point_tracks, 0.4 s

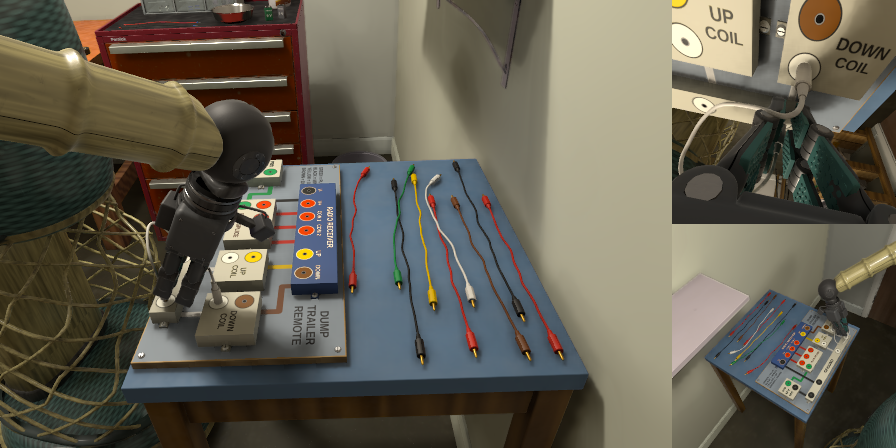R -207 80 644, -42 72 55, -8 57 -82, 10. Camera 493, -3 -82 -58
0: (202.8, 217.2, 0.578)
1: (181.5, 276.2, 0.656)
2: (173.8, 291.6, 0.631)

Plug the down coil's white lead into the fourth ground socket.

0: (204.9, 225.1, 0.584)
1: (182.9, 284.8, 0.659)
2: (177.8, 295.2, 0.643)
